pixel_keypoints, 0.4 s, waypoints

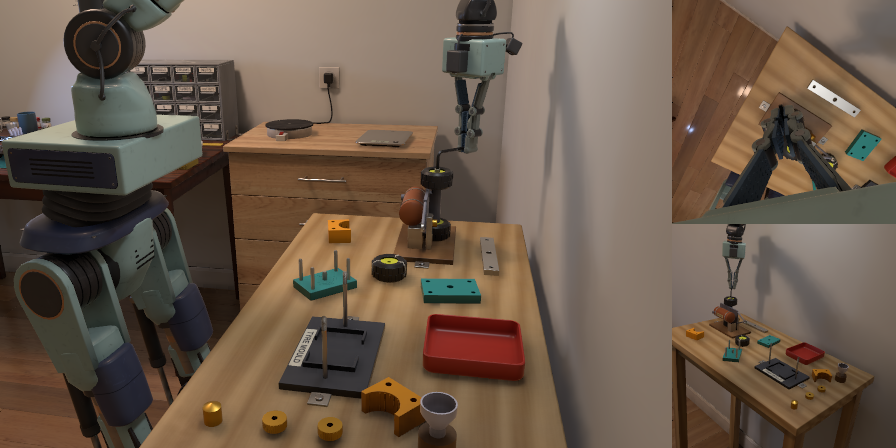R 242 -151 1137, 1 94 35, 59 27 -76, 3. Base. Camera 430, -1 -94 -34

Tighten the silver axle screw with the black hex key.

R645281473639380473643384474 B500500500
